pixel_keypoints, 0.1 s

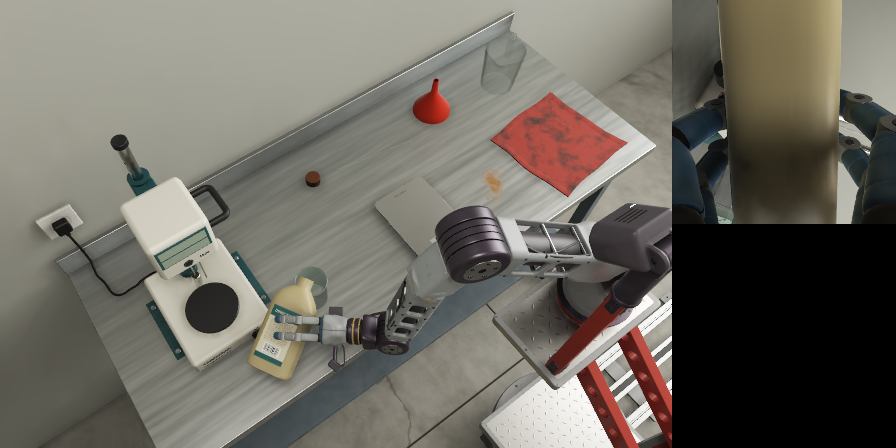R -119 240 1343, -98 -2 19, -18 -18 -97, 56, tips 18 -36 146, 18 36 146, -18 36 146, -18 -36 146. Base. Camera 1377, -2 -51 -86

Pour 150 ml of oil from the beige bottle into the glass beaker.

R499656498450654490445650501t500527492i500462486m500461486r500539487 B500500500
